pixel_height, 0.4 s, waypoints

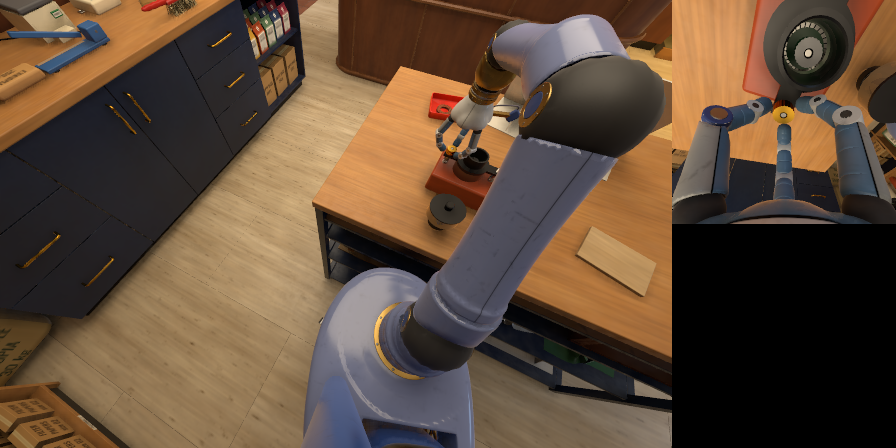R 320 496 502, -1 100 0, -65 -1 -76, 31, tips 0 -24 147, 21 12 147, -20 12 146. Base. Head 8 62. Camera 628, 0 88 47, 100 0 0

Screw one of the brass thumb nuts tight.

R452147132501502500497t500503500i497499500m502499500 B500500500 E499500
